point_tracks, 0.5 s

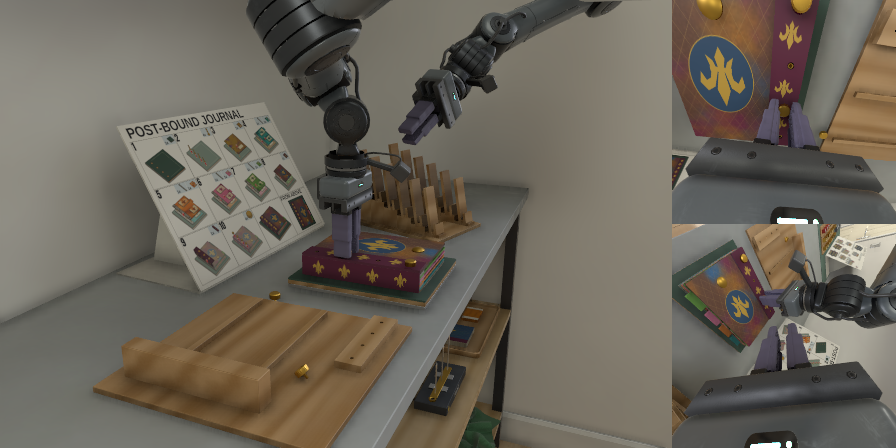R 130 -159 1057, -59 70 -41, -36 -68 -64, 13. L 17 38 991, 0 96 29, -46 26 -85, 17. Base. Camera 1220, -1 -96 -29
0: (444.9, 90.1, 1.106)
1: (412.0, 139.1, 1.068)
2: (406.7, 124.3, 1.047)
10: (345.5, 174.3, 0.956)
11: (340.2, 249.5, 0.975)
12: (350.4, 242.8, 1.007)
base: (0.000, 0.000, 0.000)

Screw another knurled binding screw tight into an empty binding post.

0: (444.8, 90.0, 1.106)
1: (411.9, 139.0, 1.068)
2: (406.5, 124.2, 1.047)
10: (345.4, 174.3, 0.956)
11: (336.6, 247.3, 0.986)
12: (353.9, 244.9, 0.997)
